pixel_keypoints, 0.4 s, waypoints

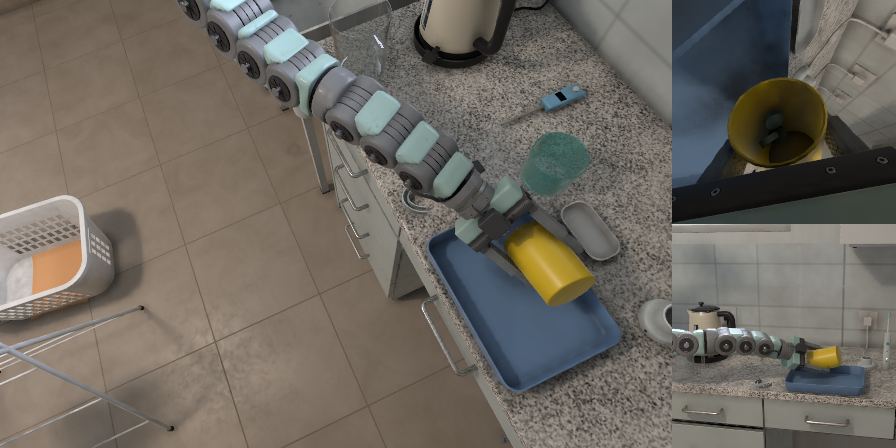R 333 60 626, 78 63 6, 57 -66 -49, 74. Base. Camera 695, -8 -37 -92

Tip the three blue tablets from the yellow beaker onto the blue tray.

R652478506690578486731520525 B500500500
